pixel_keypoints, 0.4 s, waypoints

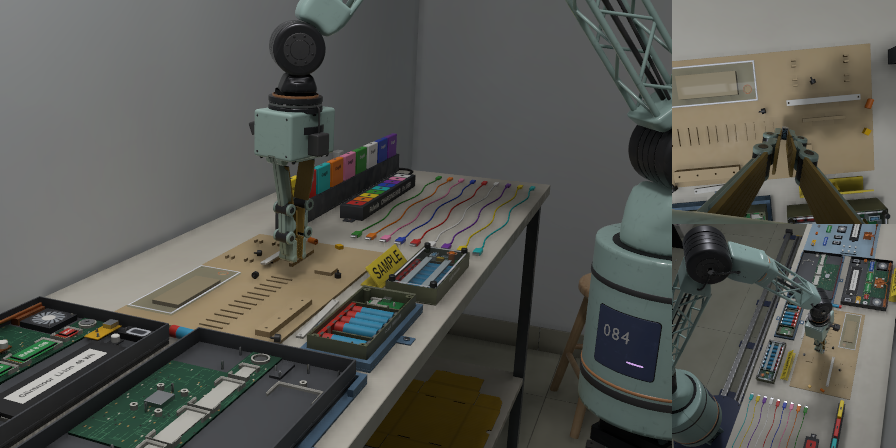R -75 39 1368, -3 96 29, 59 -21 78, 11. Base. Camera 1299, 2 -96 -28

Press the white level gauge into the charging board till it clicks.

R487440455481546461492544449 B500500500
